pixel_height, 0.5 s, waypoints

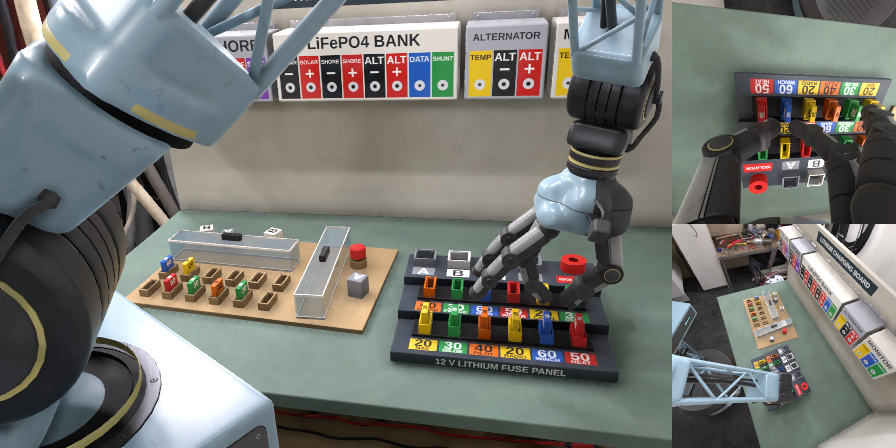R 277 428 683, -12 99 3, -96 -13 23, 9, tips 0 -16 174, 30 106 171, 0 16 177, -30 104 171. Camera 527, -3 41 91, 100 6 0

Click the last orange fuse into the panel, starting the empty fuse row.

R412273102499503498505t500497502i500518487m500502501r500520486
